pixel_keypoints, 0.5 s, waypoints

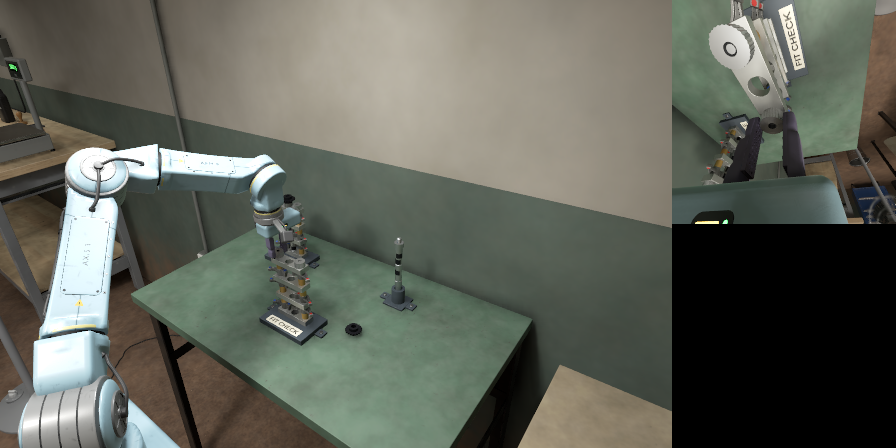R -150 67 1090, 5 87 48, -71 37 -60, 24. Base. Camera 767, -5 -88 -47

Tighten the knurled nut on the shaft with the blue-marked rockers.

R431472511441537497433537524 B500500500
